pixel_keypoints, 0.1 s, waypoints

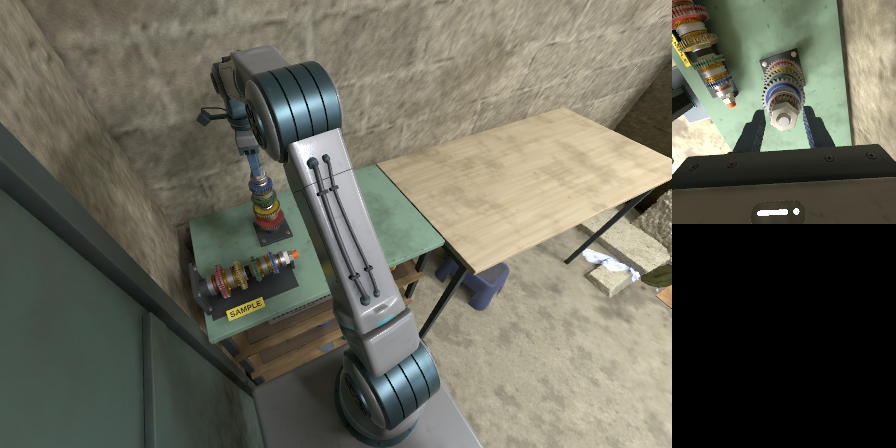R -218 -159 761, 0 65 76, -23 -74 63, 45. Camera 747, 0 -66 -75

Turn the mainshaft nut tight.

R408350498429416513410406484
